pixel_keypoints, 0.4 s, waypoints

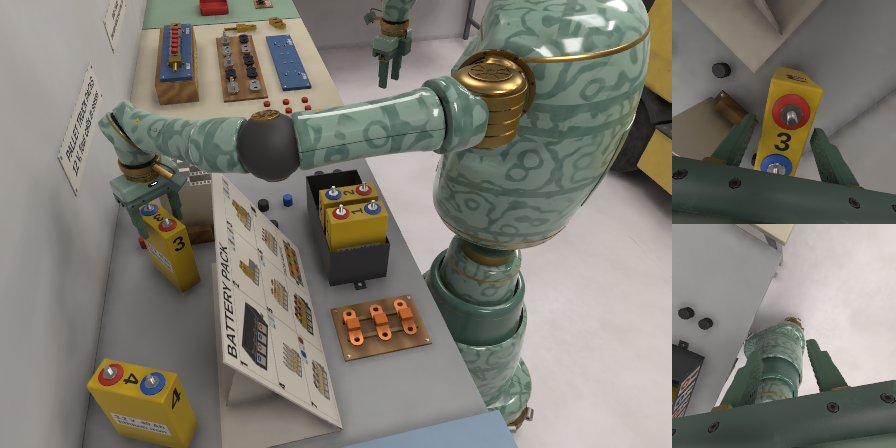R 139 -379 1237, -2 73 68, 59 -54 60, 51. L -340 -3 917, -1 73 68, -68 49 -54, 64. Base. Camera 772, 1 -74 -68

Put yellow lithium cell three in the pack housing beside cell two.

R556214500 L308422501314504513334488490 B500500500
